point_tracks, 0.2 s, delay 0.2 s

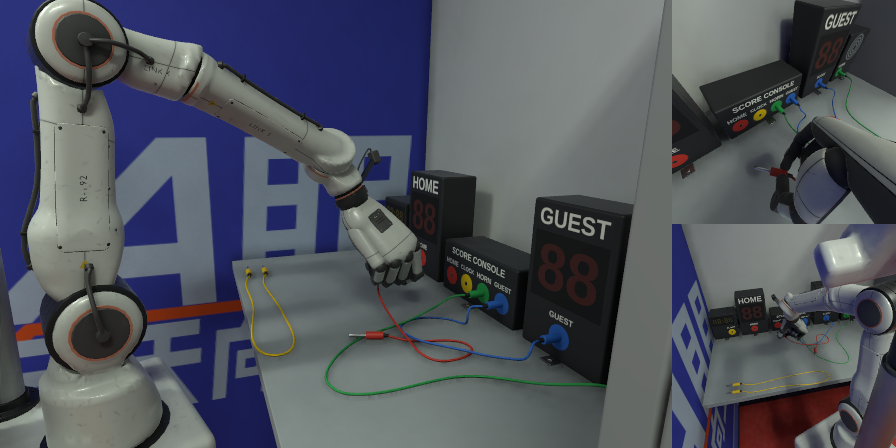R 114 112 910, 6 74 67, 73 43 -54, 0, tips 25 50 154, 27 79 157, 9 64 89, -14 61 80, -31 59 72. Base. Camera 363, 0 -98 -22
0: (391.2, 235.4, 0.830)
1: (386.1, 274.4, 0.915)
2: (393.7, 279.1, 0.905)
3: (0.025, 0.050, 0.154)
4: (0.027, 0.079, 0.157)
5: (0.009, 0.064, 0.089)
6: (-0.014, 0.061, 0.080)
7: (-0.031, 0.059, 0.072)
base: (0.000, 0.000, 0.000)

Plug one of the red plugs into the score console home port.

0: (393.2, 241.2, 0.859)
1: (399.9, 277.8, 0.943)
2: (404.5, 283.7, 0.927)
3: (0.025, 0.058, 0.151)
4: (0.028, 0.072, 0.153)
5: (0.009, 0.063, 0.090)
